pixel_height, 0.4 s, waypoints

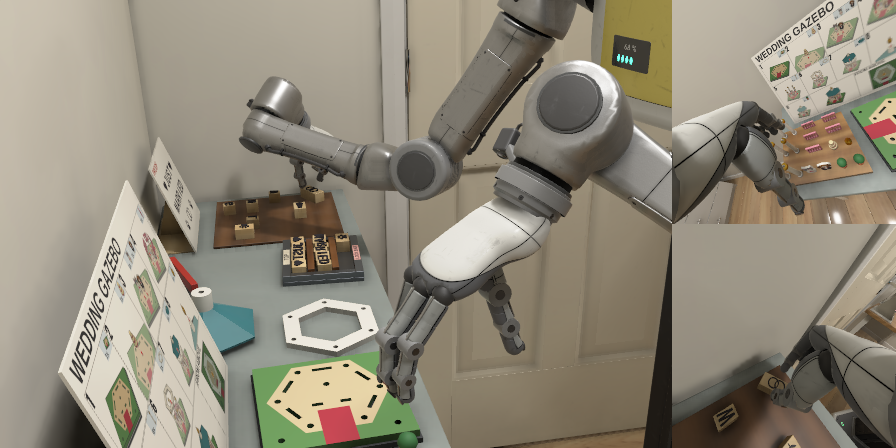R -79 542 1515, -13 98 16, 78 0 63, 17, tips 15 27 134, 16 74 136, 7 47 80, -11 43 71. L 85 379 574, 0 100 0, 91 0 41, 104, tips 9 10 133, 25 -112 135, 6 -113 135, -11 -113 131. Base. Camera 596, -2 39 92, 100 5 0

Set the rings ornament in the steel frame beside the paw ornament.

R311184038500501500499t500501500i500499500m500499499r500500500 L451354218500500500500 B500500500
